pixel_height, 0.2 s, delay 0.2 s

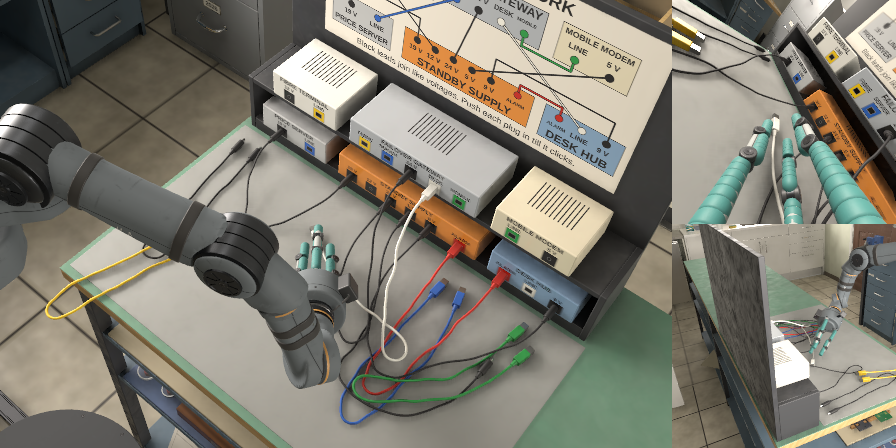R 11 1213 873, 3 34 94, 1 -94 34, 35. Base. Camera 1257, 3 80 60, 100 -4 0

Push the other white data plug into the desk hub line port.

R318234044500500500500
